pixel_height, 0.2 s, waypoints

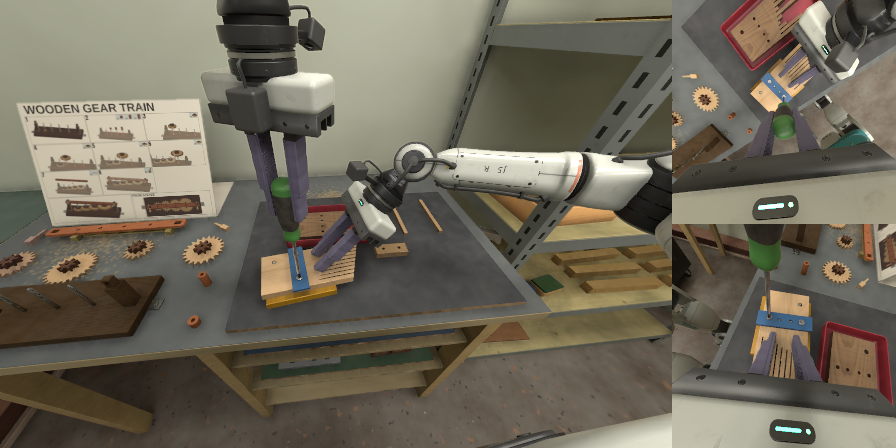R -34 362 310, -64 76 -15, -24 -1 97, 30. L -71 197 265, -1 100 0, 94 1 -35, 31. Base. Camera 424, 0 65 76, 100 0 0

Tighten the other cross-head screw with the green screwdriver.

R320262049500500498499 L287209223499610499469 B500500500
